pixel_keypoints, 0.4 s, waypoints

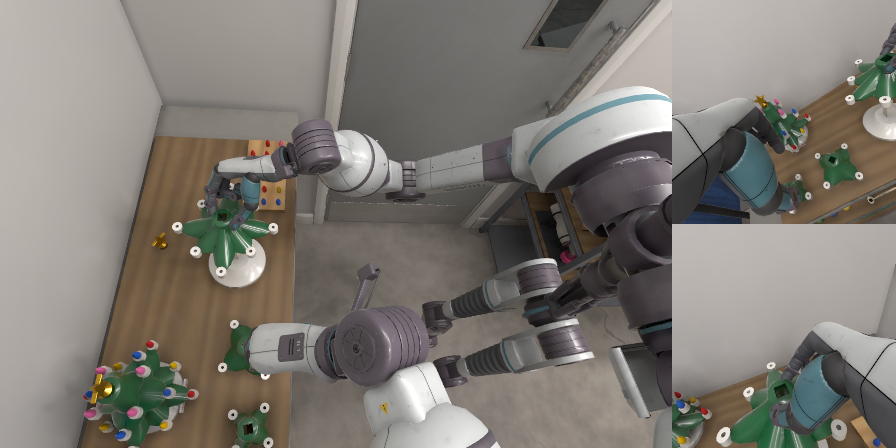R -237 -20 800, -43 81 40, -84 -53 16, 21, tips 21 29 153, 22 85 155, 9 56 78. L -86 216 625, -10 46 88, 99 2 11, 35, tips 22 -20 153, 22 -96 154, 8 -55 93. Base. Camera 995, 10 -45 -88

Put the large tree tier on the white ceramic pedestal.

R412447602398516598389508594t504525493i504474493m500500500 L446673499466693500429694499t499501500i500500500m500500500
